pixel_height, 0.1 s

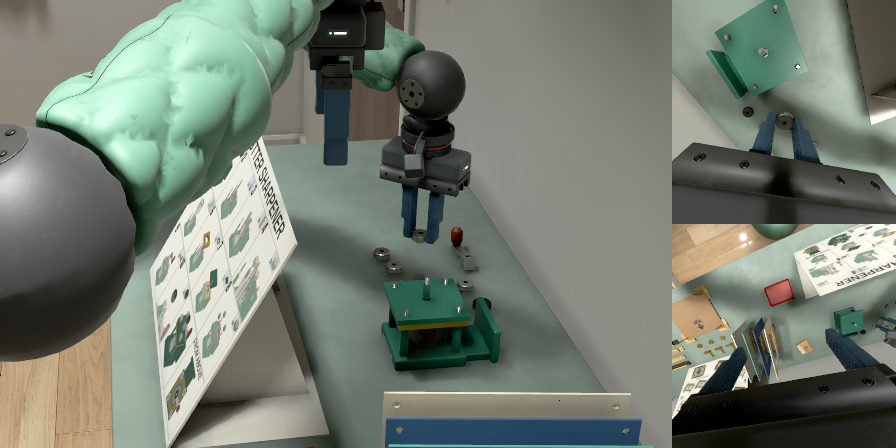R 4 401 960, 0 100 0, -7 0 100, 110. L 131 710 1340, 0 100 0, -88 0 48, 23. Camera 845, 1 46 89, 100 -2 0

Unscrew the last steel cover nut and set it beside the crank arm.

R329125443500500500500 L424225114500528500492
